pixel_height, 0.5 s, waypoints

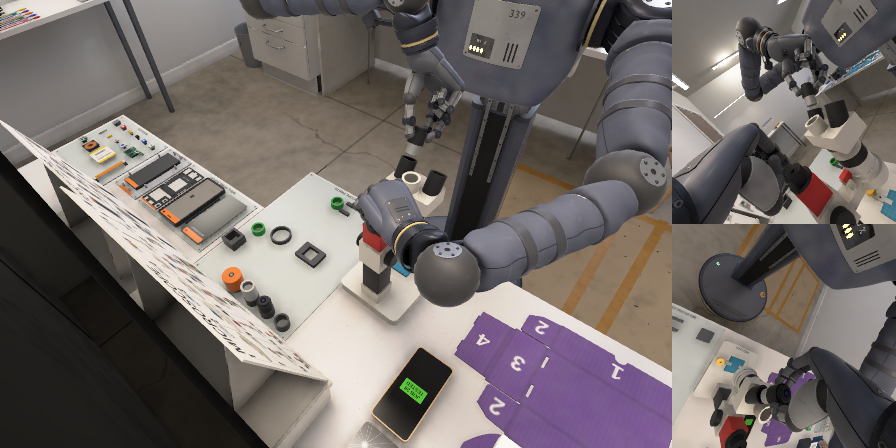R 124 429 578, -22 78 -58, 81 49 34, 23, tips 15 24 124, 24 62 126, 6 62 125, -10 42 56, -22 42 51. L 47 489 445, -26 82 52, 22 57 -79, 0, tips 21 -44 80, 18 -48 124, 6 -44 74, -10 -40 66, -22 -39 60. Base. Camera 754, -4 75 66, 100 5 0

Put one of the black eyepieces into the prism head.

R419135319505502500486t502516496i498491497m500493497r500500500l500500500 L379213265t501499501i500500500m500500500r500500500l500500501 B500500500
